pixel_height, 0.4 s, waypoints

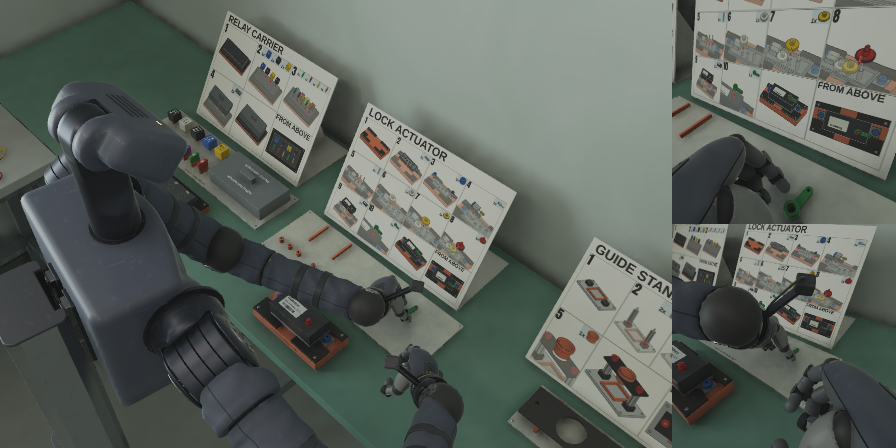R 95 1266 785, -53 81 26, 44 0 90, 15, tips 17 26 106, 17 68 108, 6 43 74, -10 40 66, -22 39 59. L 141 1362 1010, 47 88 6, 13 0 -99, 16, tips 15 -24 125, 16 -68 125, 7 -43 74, -10 -40 66, -22 -39 59. Camera 1388, 0 73 68, 100 1 0

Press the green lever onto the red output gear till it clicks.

R389374122500500500499t500500500i500500500m500500500r500500500l500500500 L404309022500500500499t500500499i500500500m500500500r500500500l500500500
